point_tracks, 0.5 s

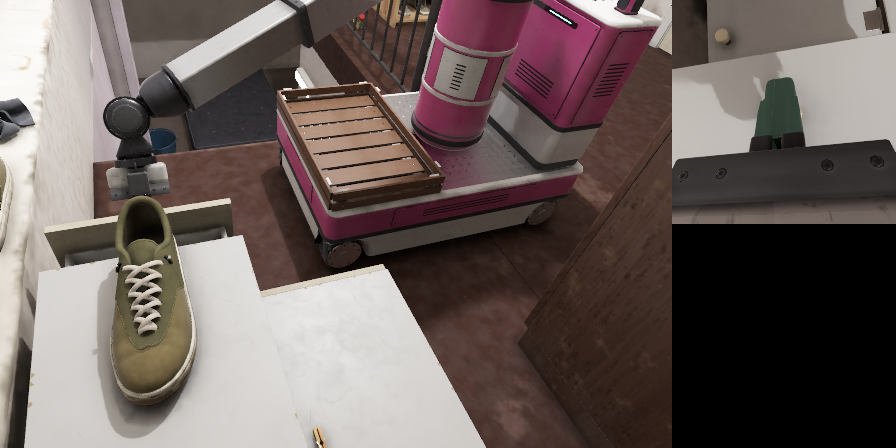R -339 -2 834, 10 97 21, 93 -17 32, 0. Camera 729, 11 -70 -70
0: (133.6, 155.1, 0.808)
1: (140.6, 223.0, 0.830)
2: (152.5, 221.1, 0.837)

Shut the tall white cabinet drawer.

0: (136.1, 179.9, 0.765)
1: (143.4, 250.8, 0.787)
2: (155.9, 248.6, 0.794)
